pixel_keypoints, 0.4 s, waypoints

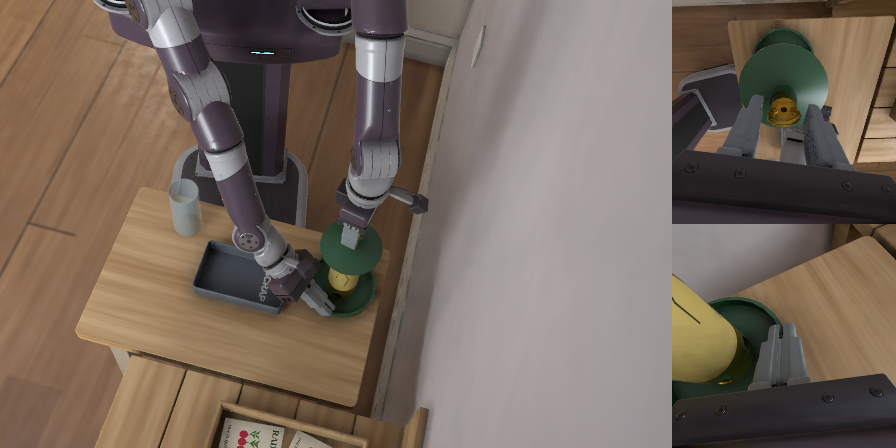R -21 165 1420, 60 68 41, -49 72 -48, 2. L 35 10 1266, -11 50 86, -43 76 -49, 43. Base. Camera 1338, 11 -49 -86

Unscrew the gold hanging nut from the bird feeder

R450563500490619499486628501 L528453500512510510524505490 B500500500
